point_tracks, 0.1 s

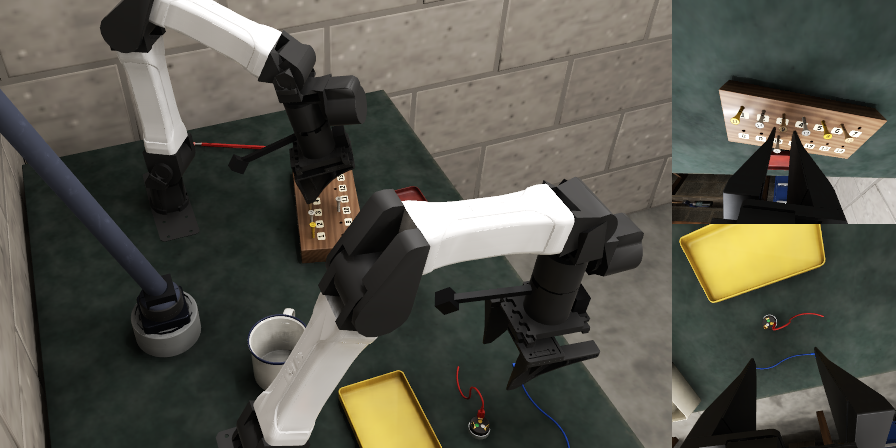R 215 178 1015, -5 75 66, -25 -65 72, 75. L -47 -52 1322, 26 68 69, -10 -69 72, 22. Camera 1742, 0 -73 -68
0: (517.7, 296.0, 0.936)
1: (514.4, 387.9, 0.981)
2: (485.1, 331.6, 1.049)
10: (286.2, 139.6, 1.239)
11: (306.4, 184.7, 1.337)
12: (308.2, 200.8, 1.307)

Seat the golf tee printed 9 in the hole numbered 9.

10: (285.8, 145.1, 1.246)
11: (306.2, 189.7, 1.343)
12: (308.1, 205.8, 1.313)
